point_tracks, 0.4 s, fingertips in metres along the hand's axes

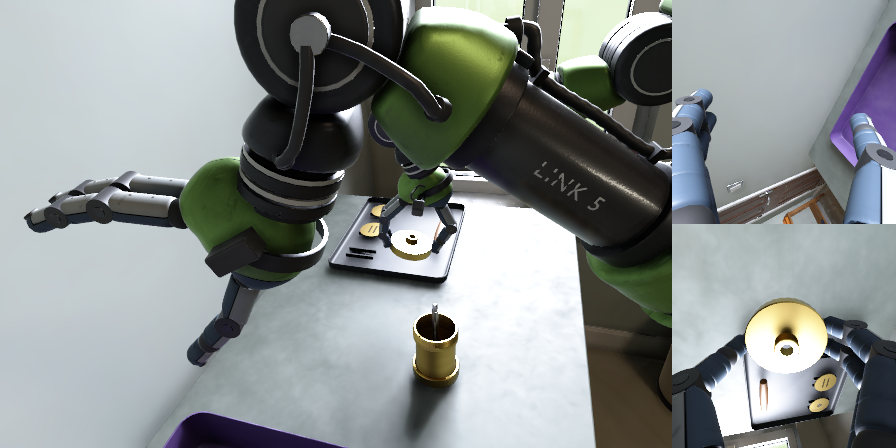R 140 32 825, -8 83 56, -97 -19 13, 68, tips 0 -42 145, 12 44 146, -12 44 146. L -147 45 333, -82 40 41, 55 75 36, 126, tips 0 75 145, 12 -74 147, -12 -74 147. Base. Camera 598, -12 -85 -51
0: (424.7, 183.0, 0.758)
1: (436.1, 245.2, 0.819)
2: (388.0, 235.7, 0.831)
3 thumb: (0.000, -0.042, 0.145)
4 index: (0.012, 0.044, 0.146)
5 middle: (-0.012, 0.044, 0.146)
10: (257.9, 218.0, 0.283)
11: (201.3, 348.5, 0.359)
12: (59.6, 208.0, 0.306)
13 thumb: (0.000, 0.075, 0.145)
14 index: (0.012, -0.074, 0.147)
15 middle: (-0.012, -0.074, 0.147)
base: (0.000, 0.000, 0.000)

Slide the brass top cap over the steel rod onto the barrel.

0: (425.8, 183.0, 0.706)
1: (428.8, 237.8, 0.793)
2: (404.7, 255.5, 0.746)
3 thumb: (0.000, -0.007, 0.135)
4 index: (0.012, 0.012, 0.140)
5 middle: (-0.012, 0.012, 0.140)
10: (256.8, 218.5, 0.283)
11: (200.6, 348.8, 0.359)
12: (58.8, 208.5, 0.307)
